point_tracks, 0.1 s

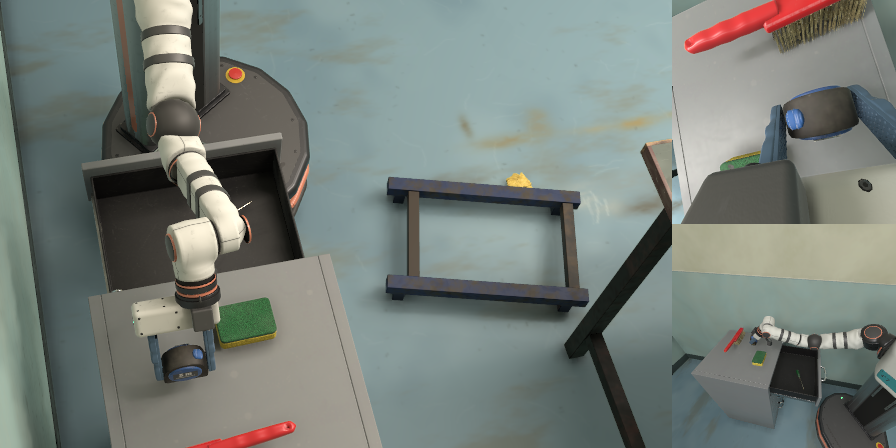R -203 217 1729, 7 91 41, -97 16 -19, 70. Camera 1834, 10 -48 -87
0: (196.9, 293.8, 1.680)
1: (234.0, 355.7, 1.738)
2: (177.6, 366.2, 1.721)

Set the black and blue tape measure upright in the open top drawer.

0: (197.0, 293.0, 1.678)
1: (231.3, 355.5, 1.735)
2: (180.8, 365.0, 1.720)
